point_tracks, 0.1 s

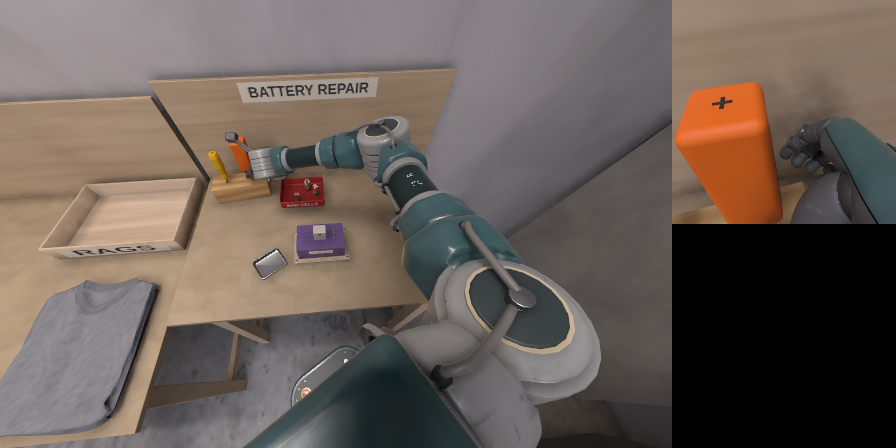R -281 -199 782, -61 26 75, 32 -79 53, 73, tips 15 2 124, 21 90 125, 4 90 125, -13 91 122, -28 92 108. Base. Head -35 56. Camera 650, 0 -55 -83
0: (267.5, 148.6, 0.691)
1: (247.3, 174.9, 0.757)
2: (261.0, 157.5, 0.806)
3: (0.015, 0.002, 0.124)
4: (0.021, 0.090, 0.125)
5: (0.004, 0.090, 0.125)
6: (-0.013, 0.091, 0.122)
7: (-0.028, 0.092, 0.108)
base: (0.000, 0.000, 0.000)
head: (-0.604, 0.979)

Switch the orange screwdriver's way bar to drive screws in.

0: (267.4, 149.2, 0.685)
1: (247.2, 175.5, 0.751)
2: (260.7, 158.2, 0.799)
3: (0.015, 0.003, 0.124)
head: (-0.601, 0.978)
